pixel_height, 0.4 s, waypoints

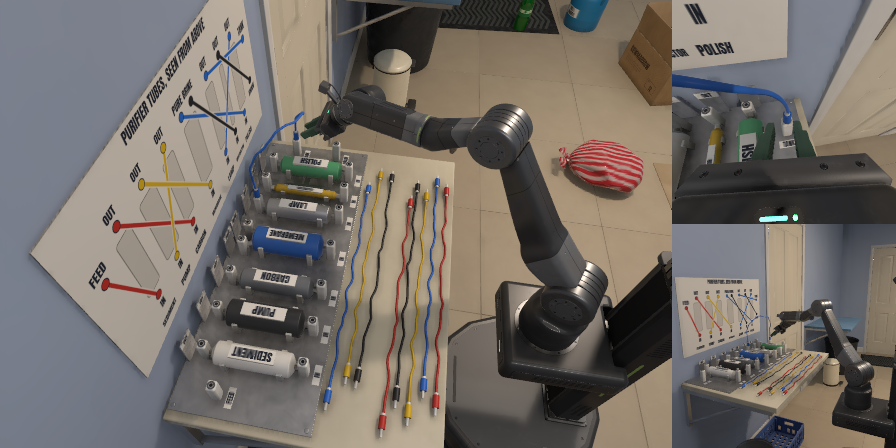R -84 881 1014, -72 64 26, 29 -6 95, 25. Base. Camera 999, 0 79 61, 100 0 0

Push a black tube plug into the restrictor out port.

R317126158521471462500 B500500500
